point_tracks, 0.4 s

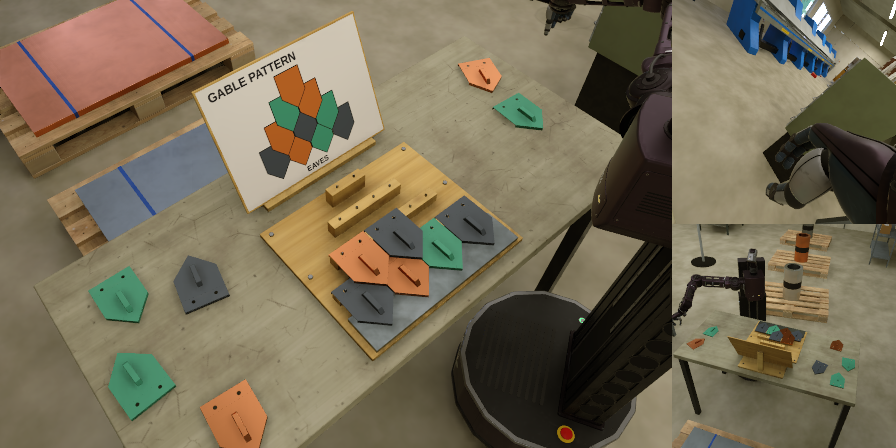R 590 -545 1549, 0 56 83, 47 -73 50, 25, tips 12 20 105, 20 58 105, 5 58 105, -8 34 55, -18 33 50. Base. Camera 1055, -2 -58 -81
0: (562.3, -13.4, 1.450)
1: (545.5, 30.7, 1.538)
2: (550.1, 21.7, 1.560)
3: (0.012, 0.020, 0.105)
4: (0.020, 0.058, 0.105)
5: (0.005, 0.058, 0.105)
6: (-0.008, 0.034, 0.055)
7: (-0.018, 0.033, 0.050)
base: (0.000, 0.000, 0.000)

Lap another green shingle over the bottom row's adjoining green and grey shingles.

0: (559.7, 1.6, 1.411)
1: (548.5, 47.0, 1.496)
2: (542.1, 36.6, 1.522)
3: (0.012, 0.020, 0.104)
5: (0.005, 0.059, 0.105)
6: (-0.008, 0.033, 0.055)
7: (-0.018, 0.033, 0.049)
